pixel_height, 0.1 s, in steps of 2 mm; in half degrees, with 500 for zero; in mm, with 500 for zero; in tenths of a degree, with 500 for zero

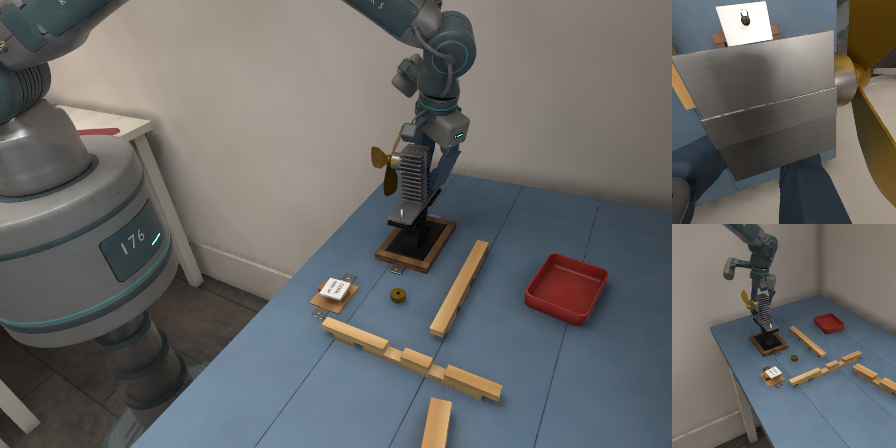R 115 419 729, -12 97 21, -49 -24 84, 22. Base. Camera 1340, -7 58 81, 99 12 0

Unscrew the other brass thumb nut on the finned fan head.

R422173460500483500487 B500500500
